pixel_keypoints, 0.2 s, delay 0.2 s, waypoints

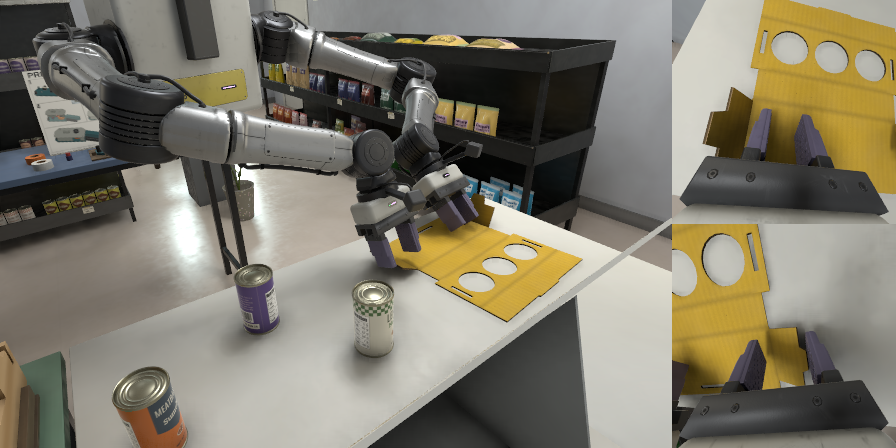R 105 48 711, 34 92 20, -77 39 -51, 51. L 245 -10 822, 50 85 -19, -77 33 -54, 32. Base. Camera 411, -6 -88 -46

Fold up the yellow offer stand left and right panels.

R547417506582507500557527509 L591418503616500504631487504 B499500500
